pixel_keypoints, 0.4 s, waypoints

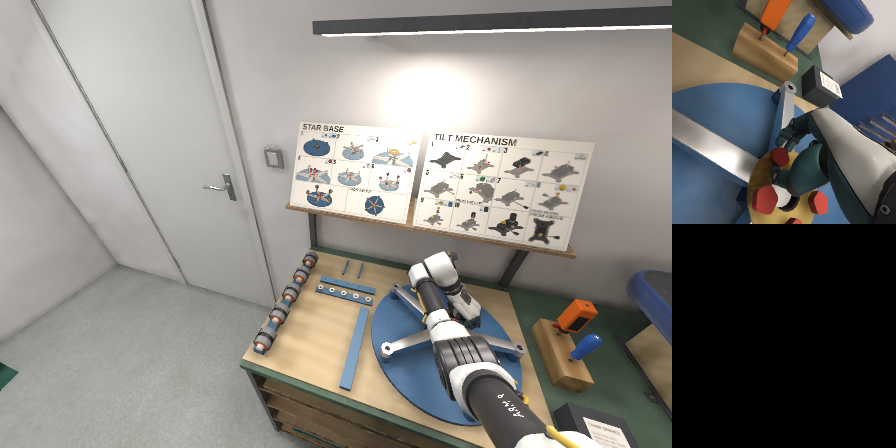R 403 312 773, 0 82 58, 82 33 -46, 28, tips 14 26 124, 24 69 126, 6 69 125, -10 41 64, -22 39 59. Base. Head -13 35. Camera 817, 0 -81 -58

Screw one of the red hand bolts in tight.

R633605500613638493629644507t500500500i500500500m500500500r501499501l501501501 B500500500
